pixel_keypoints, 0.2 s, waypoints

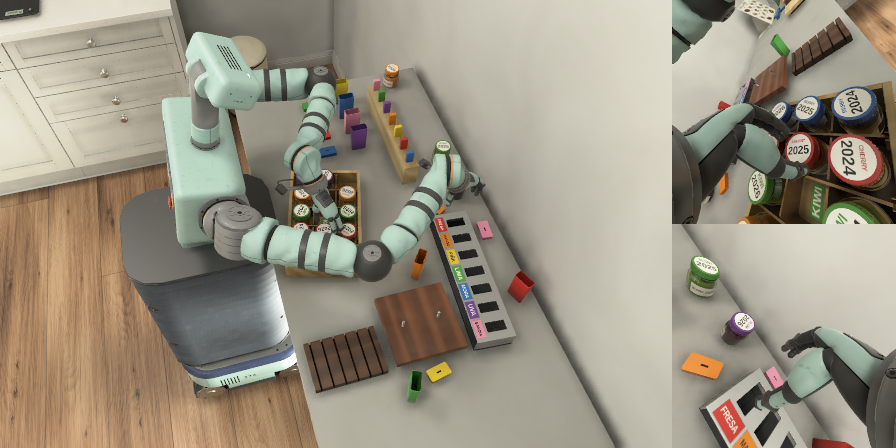R 333 -73 1476, -1 57 82, 87 -40 28, 71, tips 12 -2 104, 18 81 106, 3 81 105. L -25 6 1467, -2 57 82, -71 -58 40, 45, tips 13 -7 105, 17 -66 105, 4 -64 105. Base. Camera 2158, 0 -57 -82

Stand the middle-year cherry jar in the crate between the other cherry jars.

R633414500609469499639447500t500500501i500500500m500500500 L495442484482472487507500482t500510500i500487500m500485500 B500500500
